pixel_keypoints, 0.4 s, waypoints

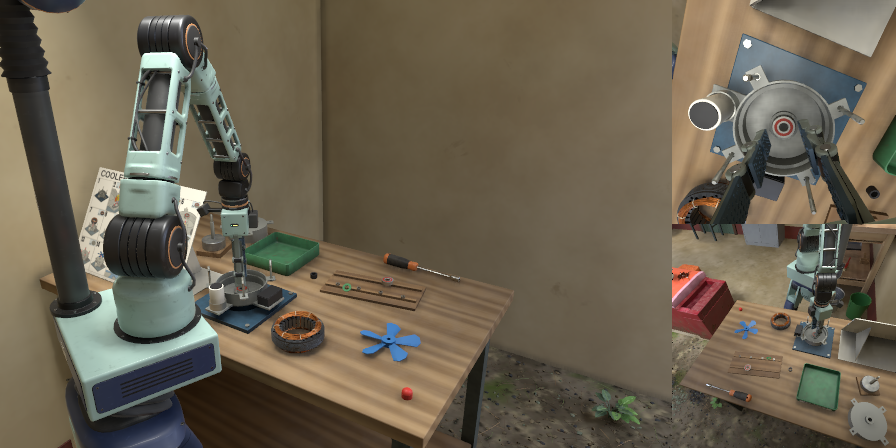R -238 124 1378, 0 92 39, -8 -39 92, 40. Base. Camera 742, 0 -92 -39

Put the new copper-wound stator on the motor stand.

R413482454416566440418538470 B499500500
